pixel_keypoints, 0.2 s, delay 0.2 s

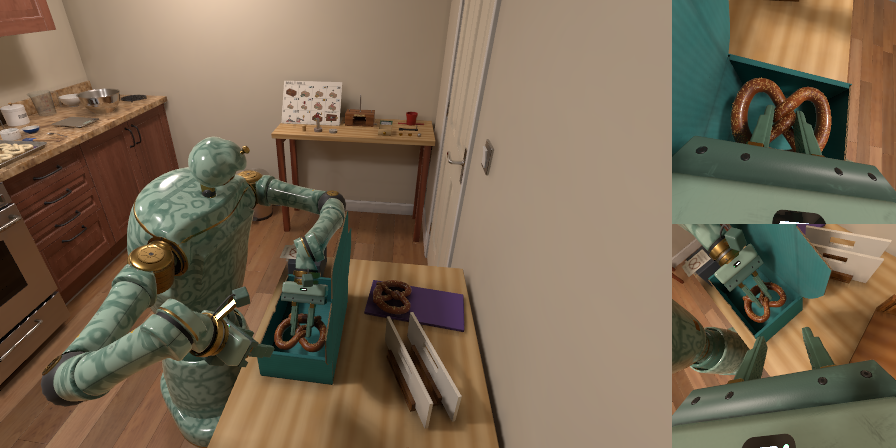R -154 232 753, 43 35 83, 77 34 -54, 50. L -88 272 979, -9 99 -11, -99 -8 13, 27. Base. Camera 842, -1 -85 -53

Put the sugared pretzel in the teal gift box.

R378665500 L471613530459681530474684531 B500500500
